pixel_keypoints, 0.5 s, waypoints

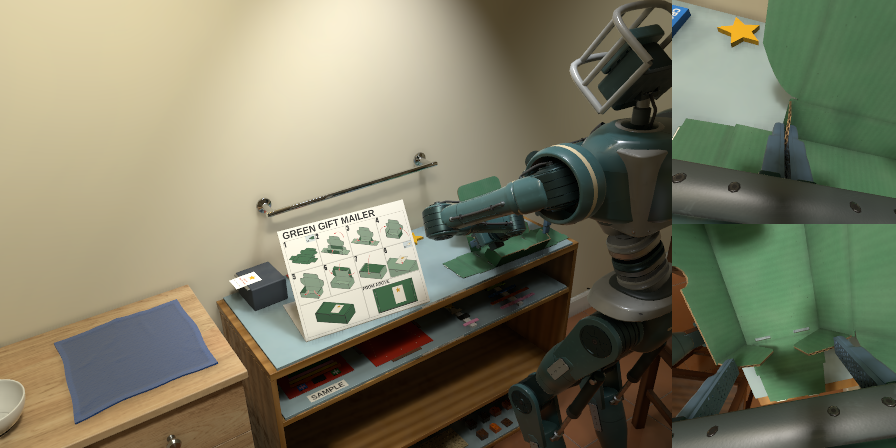R 637 -5 1928, 7 89 46, -47 -38 80, 109. L 444 61 1894, -32 30 90, 87 -28 40, 2. Base. Camera 1765, -7 -89 -46

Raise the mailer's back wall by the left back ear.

R697450502708511504680490500 L658512500642525502632531498 B500500500
